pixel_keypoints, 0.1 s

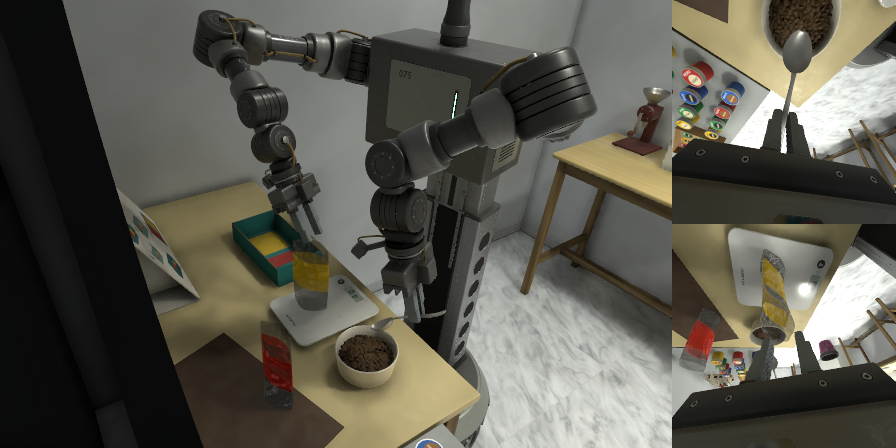R -53 19 1060, 37 90 24, 56 -43 71, 30. L 145 161 875, 20 89 41, 55 -45 71, 8. Base. Camera 808, 3 -84 -54

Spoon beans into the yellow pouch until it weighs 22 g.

R453428492468510492482496493 L569545500581626497576635503 B500500500
